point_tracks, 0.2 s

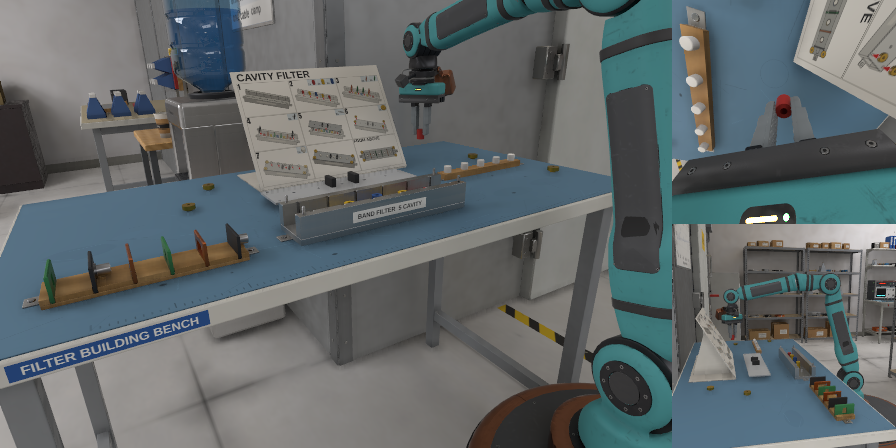R 229 -254 1194, 4 93 36, -83 -17 53, 18. Camera 295, -4 -93 -36
0: (421.1, 82.5, 1.151)
1: (426.4, 129.4, 1.184)
2: (413.2, 128.6, 1.204)

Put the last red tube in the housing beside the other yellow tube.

0: (414.3, 79.8, 1.093)
1: (416.8, 129.0, 1.132)
2: (409.2, 128.7, 1.140)
